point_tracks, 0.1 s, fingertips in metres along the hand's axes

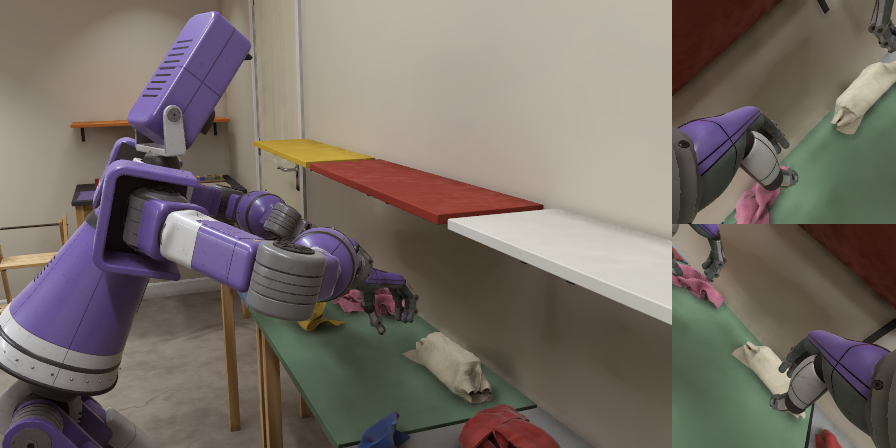R 107 191 1284, 27 92 29, 77 -38 52, 36, tips 15 21 125, 21 72 126, 4 72 125, -13 73 121. L 44 135 1542, 34 89 31, -94 35 3, 36, tips 15 -21 124, 21 -73 126, 4 -73 125, -12 -72 122. Base. Camera 605, -2 -98 -22
0: (374.6, 265.0, 1.250)
1: (379.3, 326.8, 1.270)
2: (400.0, 313.7, 1.299)
3 thumb: (0.015, 0.021, 0.125)
4 index: (0.021, 0.072, 0.126)
5 middle: (0.004, 0.072, 0.125)
6 ring: (-0.013, 0.073, 0.121)
10: (336.3, 235.5, 1.505)
11: (342.4, 284.6, 1.542)
12: (364.8, 276.3, 1.541)
13 thumb: (0.015, -0.021, 0.124)
14 index: (0.021, -0.073, 0.126)
15 middle: (0.004, -0.073, 0.125)
16 ring: (-0.012, -0.072, 0.122)
base: (0.000, 0.000, 0.000)

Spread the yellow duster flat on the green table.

0: (374.2, 264.8, 1.253)
1: (378.6, 326.7, 1.273)
2: (399.7, 313.1, 1.303)
3 thumb: (0.015, 0.019, 0.125)
4 index: (0.021, 0.075, 0.126)
5 middle: (0.004, 0.075, 0.125)
6 ring: (-0.013, 0.075, 0.121)
10: (335.9, 235.1, 1.507)
11: (341.7, 284.3, 1.545)
12: (364.4, 276.0, 1.543)
14 index: (0.021, -0.073, 0.125)
